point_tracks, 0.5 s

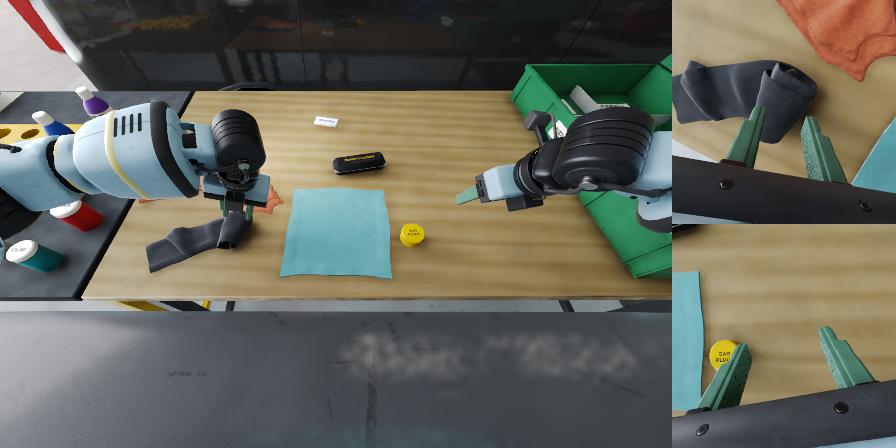R 288 -56 480, -7 13 99, 98 -15 8, 65. L -219 -26 533, -35 47 81, 94 15 31, 36. Base. Head 0 58. Camera 517, 0 -53 -85
0: (531.2, 175.7, 0.362)
1: (458.7, 198.0, 0.477)
2: (498.6, 192.0, 0.484)
10: (237.2, 178.0, 0.436)
11: (249.6, 213.5, 0.542)
12: (222.9, 209.3, 0.525)
base: (0.000, 0.000, 0.000)
head: (0.002, 1.010)

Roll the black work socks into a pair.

0: (531.3, 175.7, 0.362)
1: (458.7, 198.1, 0.477)
2: (498.6, 192.0, 0.484)
10: (249.9, 199.8, 0.457)
11: (254.5, 227.1, 0.565)
12: (228.7, 217.7, 0.546)
